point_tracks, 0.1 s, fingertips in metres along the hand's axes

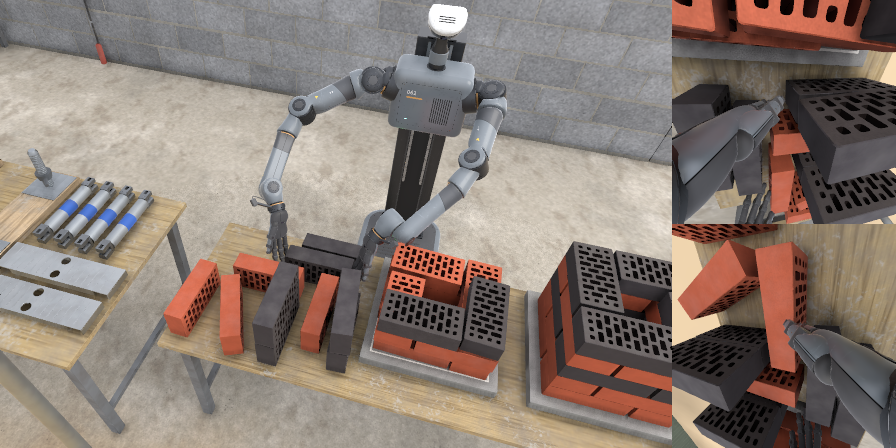R -172 82 1652, 52 70 -50, -24 68 69, 30, tips 58 103 74, 34 145 93, 6 153 101, -23 157 77. L 34 148 1616, -89 41 -21, -11 -63 -77, 28, tips 58 -103 74, 33 -143 97, 6 -153 101, -23 -156 78. Base. Camera 1455, 5 -69 -72
0: (270.9, 222.6, 1.712)
1: (287.4, 241.7, 1.635)
2: (285.0, 250.8, 1.669)
3 thumb: (0.058, 0.103, 0.074)
4 index: (0.034, 0.145, 0.093)
5 middle: (0.006, 0.153, 0.101)
6 ring: (-0.023, 0.157, 0.077)
10: (375.1, 251.2, 1.641)
11: (344.1, 262.0, 1.598)
12: (345.4, 269.9, 1.635)
13 thumb: (0.058, -0.103, 0.074)
14 index: (0.033, -0.143, 0.097)
15 middle: (0.006, -0.153, 0.101)
16 ring: (-0.023, -0.156, 0.078)
base: (0.000, 0.000, 0.000)

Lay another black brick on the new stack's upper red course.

0: (277.4, 224.1, 1.708)
1: (292.7, 242.0, 1.624)
2: (291.9, 251.2, 1.658)
4 index: (0.033, 0.143, 0.096)
6 ring: (-0.021, 0.141, 0.100)
10: (369.9, 247.6, 1.646)
11: (339.9, 257.9, 1.594)
12: (340.0, 265.5, 1.632)
14 index: (0.033, -0.142, 0.097)
16 ring: (-0.021, -0.141, 0.099)
